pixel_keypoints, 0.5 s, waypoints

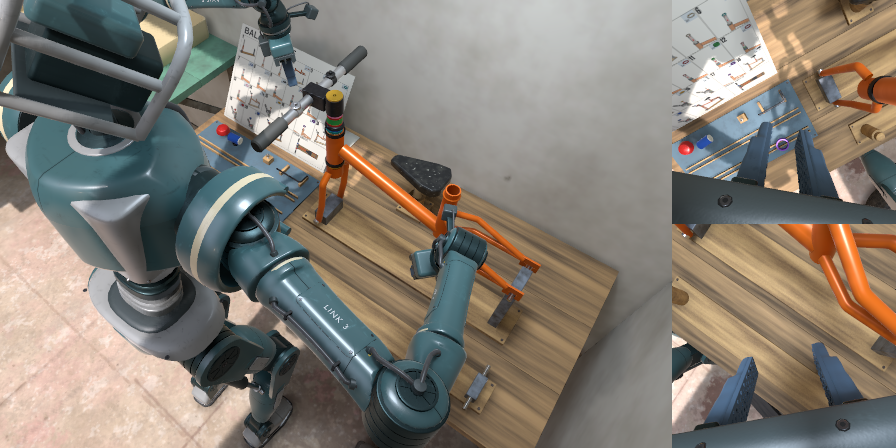R 190 91 969, -7 24 97, 98 -14 10, 54. L -106 -350 1137, 17 57 80, 19 78 -60, 24. Base. Camera 1106, 0 -57 -82

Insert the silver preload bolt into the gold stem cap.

L434286631446345627436334619 B500500500
